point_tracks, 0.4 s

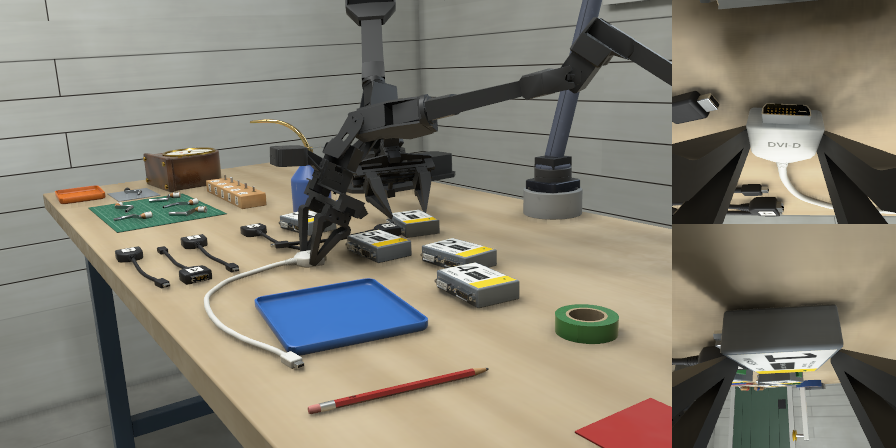R 123 -26 1176, 23 75 -62, 97 -12 22, 59. L -40 44 1006, -40 92 4, 35 20 -91, 39. Camera 291, -6 -97 -23
0: (386.7, 159.8, 1.250)
1: (384.3, 210.8, 1.167)
2: (427.7, 205.6, 1.185)
10: (340.0, 177.9, 1.000)
11: (314.4, 257.5, 0.979)
12: (301.7, 248.1, 1.032)

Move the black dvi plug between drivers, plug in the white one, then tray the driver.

0: (386.6, 159.9, 1.250)
1: (382.5, 211.0, 1.166)
2: (429.5, 205.4, 1.186)
10: (339.8, 178.0, 1.002)
11: (316.8, 259.7, 0.969)
12: (298.7, 245.8, 1.047)
